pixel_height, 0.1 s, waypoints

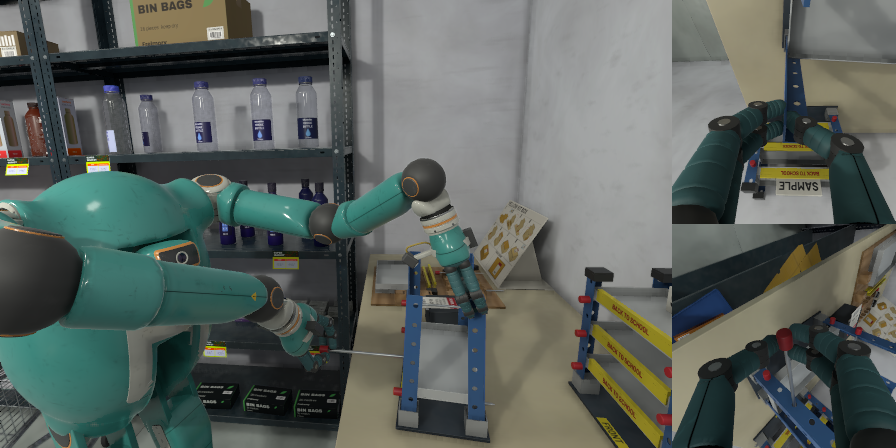R -34 398 668, 39 72 57, 22 -67 70, 6, tips 0 -12 145, 12 13 146, -12 10 145. L 228 281 593, 37 92 -10, 23 1 97, 0, tips 0 7 144, 12 -5 146, -12 -5 146. Base. Camera 539, -1 21 98, 100 3 0

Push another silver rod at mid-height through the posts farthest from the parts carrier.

R351351143500501499494t500519491i500480491m500490496 L472310251500499502500t500476485i500520490m500519490 B500500500
